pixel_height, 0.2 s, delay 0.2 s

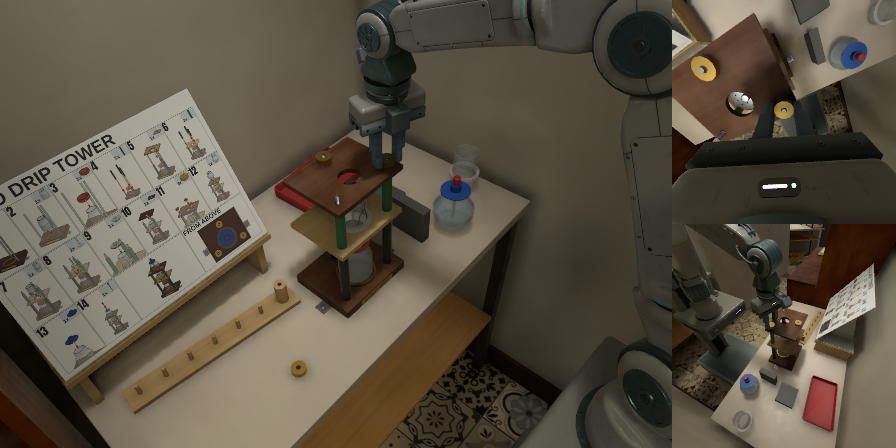R 47 558 713, 0 100 0, 91 0 42, 26. Camera 844, -5 70 71, 100 7 0

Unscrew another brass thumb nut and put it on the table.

R386157283500465499474
